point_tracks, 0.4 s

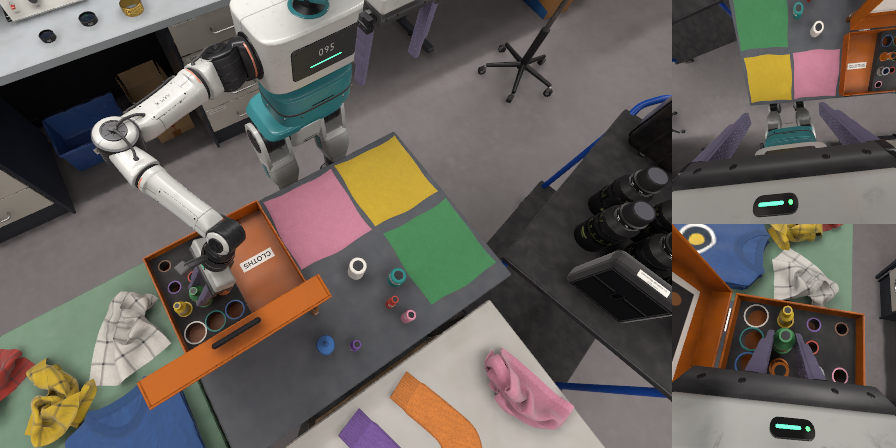R -351 177 886, -48 58 65, -54 -79 30, 37. L 104 -321 692, -5 39 92, -81 52 -26, 128. Base. Camera 1849, 5 -38 -92
0: (208.8, 269.1, 0.807)
1: (201.9, 302.0, 0.877)
2: (192.5, 283.1, 0.894)
10: (400.4, 3.7, 0.582)
11: (357.5, 77.3, 0.673)
12: (415.1, 47.6, 0.712)
base: (0.000, 0.000, 0.000)

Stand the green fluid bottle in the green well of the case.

0: (208.9, 269.2, 0.813)
1: (201.8, 301.3, 0.883)
2: (193.0, 283.8, 0.899)
10: (400.3, 3.7, 0.582)
11: (357.4, 77.2, 0.673)
12: (415.1, 47.6, 0.712)
